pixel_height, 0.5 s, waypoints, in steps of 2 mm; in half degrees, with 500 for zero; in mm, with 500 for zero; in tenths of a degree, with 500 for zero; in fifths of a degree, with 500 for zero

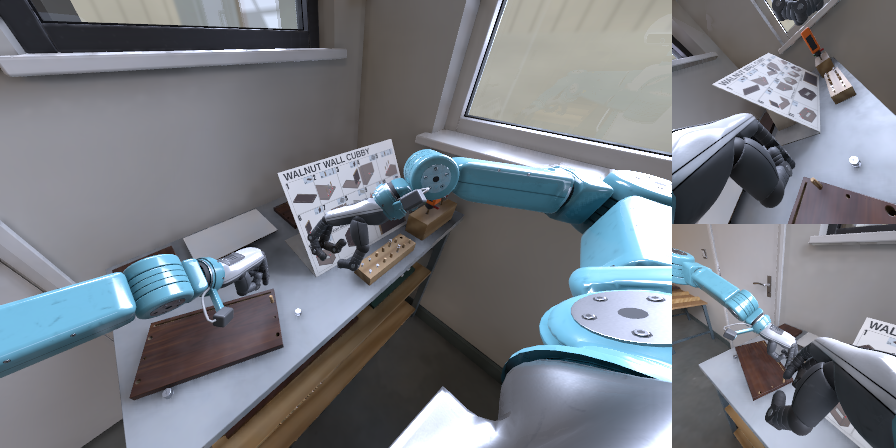R -9 309 262, -29 82 -50, -87 0 50, 11, tips 18 28 106, 18 66 108, 6 43 74. L -166 428 316, 15 97 20, -36 24 -90, 0, tips 21 -44 80, 17 -48 124, 6 -43 74. Base. Head -35 39. Camera 1300, 0 63 77, 100 0 0

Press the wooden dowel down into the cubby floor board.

R330264496500500500499t500499500i501500500m500500499 L264285426503506498500t501500501i500500500m500500500
